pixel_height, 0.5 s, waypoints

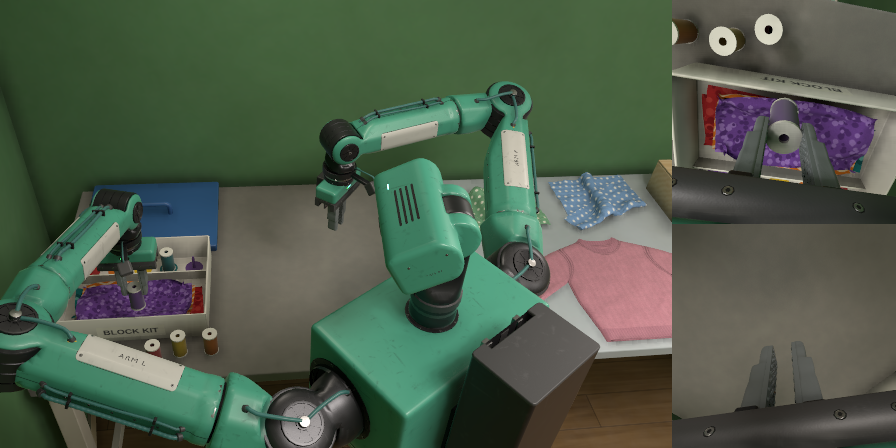R 46 933 1083, 0 100 0, -51 0 -86, 15. L -362 992 920, 0 100 0, -99 0 -10, 28. Base. Camera 1136, 3 66 75, 100 -5 0

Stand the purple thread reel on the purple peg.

R335220203 L185231132501500500496 B500500500
